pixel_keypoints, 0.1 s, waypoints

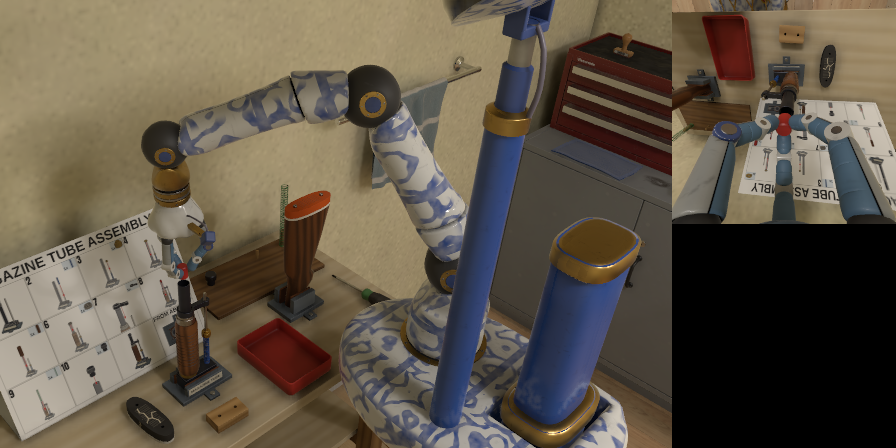R -272 73 1318, -3 78 62, -96 15 -23, 14, tips 0 -15 146, 13 7 146, -13 7 146. Base. Camera 1095, 7 -84 -54

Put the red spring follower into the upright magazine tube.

R340486506353566502342568504t500507497i492496496m508495496 B500500500
